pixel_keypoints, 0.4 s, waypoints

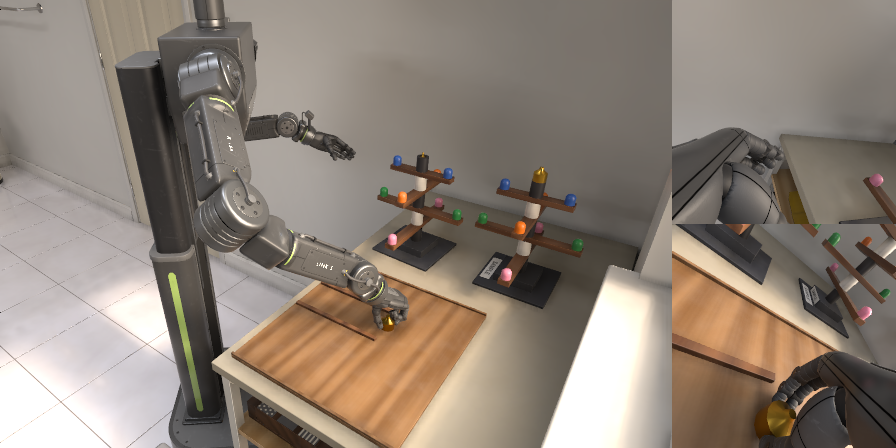R 118 222 1072, 0 87 49, 87 -24 42, 25, tips 13 19 104, 20 57 105, 5 57 105, -8 34 55, -18 33 49. L 25 -218 1499, 65 72 -25, -59 26 -77, 81, tips 13 10 103, 18 -89 104, 3 -90 105, -11 -90 102, -24 -88 86. Base. Camera 742, -1 -87 -49

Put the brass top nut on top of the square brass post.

R561557495552626499563620492t502518495i499489497m499491497r500500496l500500497 L483359500
